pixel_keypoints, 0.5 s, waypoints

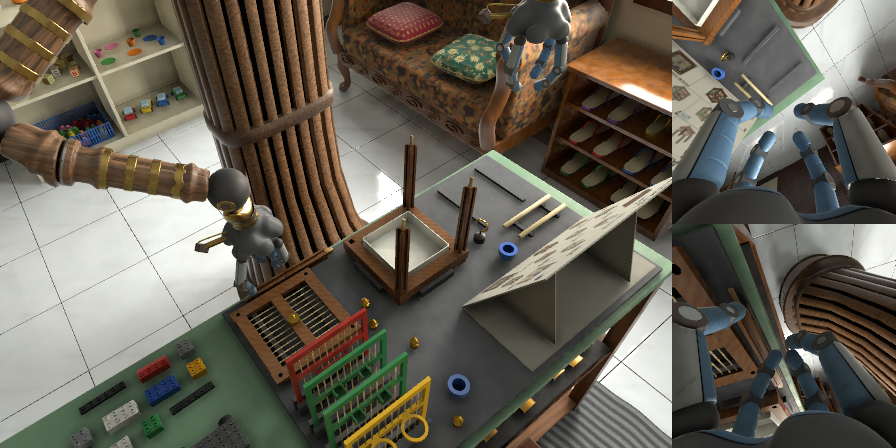R -160 83 1184, 15 52 84, 39 -81 44, 79, tips 0 -82 177, 17 0 179, 0 17 179, -17 0 179. L 423 -326 1123, 7 68 73, -65 -52 55, 46, tips 0 33 179, 33 0 179, 0 -32 178, -33 0 179. Base. Camera 973, -7 -68 -73

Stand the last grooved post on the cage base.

R422510504425579501447518507t500483501i500500500m500500500r500500500 L699203500674271502701289498t500499499i500500499m500500500r500500500 B500500500
